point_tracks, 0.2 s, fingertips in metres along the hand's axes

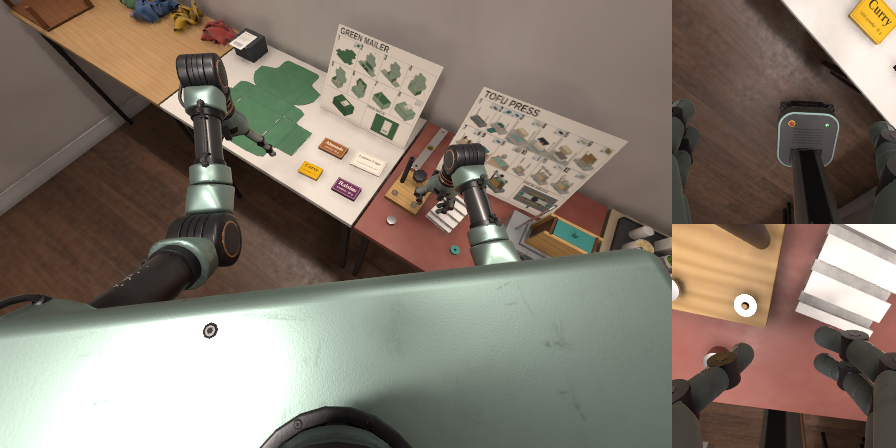R 305 -63 822, 0 40 92, 93 34 -15, 46, tips 0 -32 145, 12 31 146, -12 31 147. L -253 -192 698, 0 40 92, 99 -10 4, 126, tips 0 75 145, 12 -74 147, -12 -74 147. Base. Camera 832, 0 -39 -92
0: (443.6, 183.4, 0.712)
1: (419.2, 200.1, 0.827)
2: (439.0, 206.8, 0.817)
3 thumb: (0.000, -0.032, 0.145)
4 index: (0.012, 0.031, 0.146)
5 middle: (-0.012, 0.031, 0.147)
10: (226.2, 120.0, 0.588)
11: (270.0, 151.1, 0.702)
12: (216.5, 155.9, 0.695)
13 thumb: (0.000, 0.075, 0.145)
14 index: (0.012, -0.074, 0.147)
15 middle: (-0.012, -0.074, 0.147)
base: (0.000, 0.000, 0.000)

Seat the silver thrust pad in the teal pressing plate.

0: (432.7, 187.3, 0.725)
1: (409.5, 202.9, 0.839)
2: (428.9, 209.6, 0.831)
3 thumb: (0.000, -0.032, 0.146)
4 index: (0.012, 0.031, 0.147)
5 middle: (-0.012, 0.031, 0.146)
10: (226.2, 120.0, 0.589)
11: (270.0, 151.1, 0.702)
12: (216.6, 155.9, 0.696)
